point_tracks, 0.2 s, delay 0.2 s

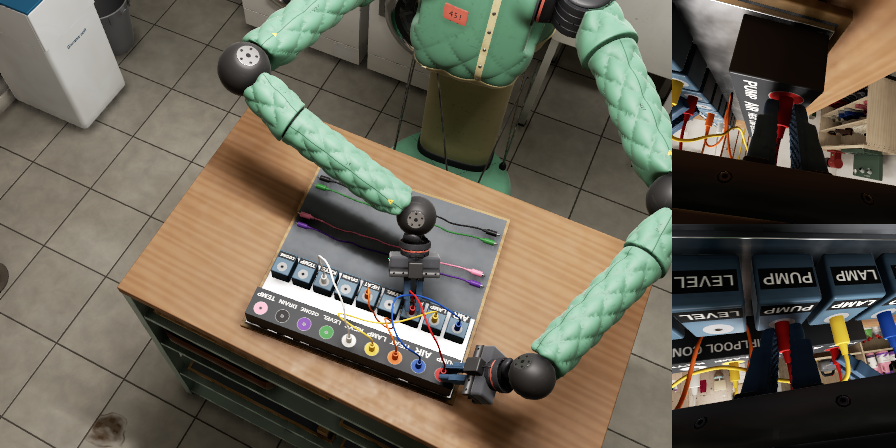R 173 185 1587, -2 97 22, 100 3 -2, 12. L 238 319 1493, -67 13 73, -36 80 -47, 12. Base. Camera 1541, -1 -50 -86
0: (413.6, 253.5, 1.560)
1: (404.3, 304.3, 1.587)
2: (418.3, 304.6, 1.587)
10: (492.9, 373.9, 1.405)
11: (444.0, 379.1, 1.486)
12: (448.3, 365.4, 1.501)
base: (0.000, 0.000, 0.000)

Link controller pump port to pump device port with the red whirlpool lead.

0: (413.5, 254.9, 1.559)
1: (400.7, 305.1, 1.590)
2: (421.3, 305.7, 1.588)
10: (491.9, 374.2, 1.405)
11: (442.6, 382.9, 1.483)
12: (449.0, 363.0, 1.505)
